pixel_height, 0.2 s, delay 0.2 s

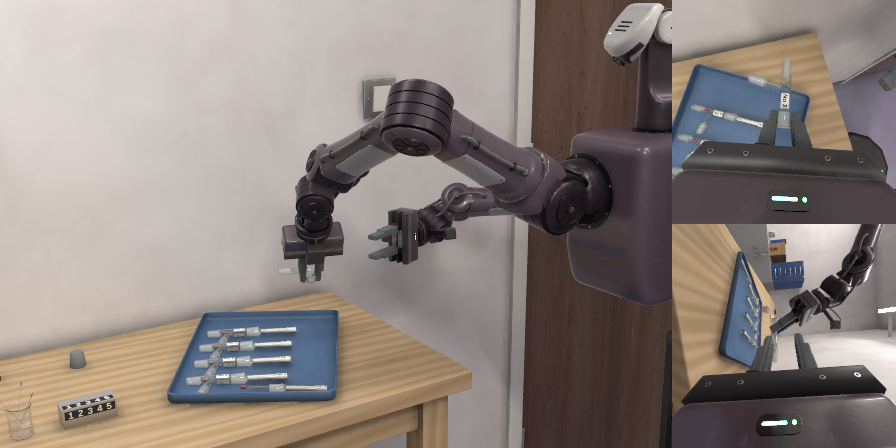R 68 483 1662, -65 0 -76, 0 -100 0, 30. L -64 510 1570, -9 86 51, 98 0 18, 18. Camera 633, -1 25 97, 100 3 0

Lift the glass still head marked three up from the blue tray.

R374245149 L329266143500554500482
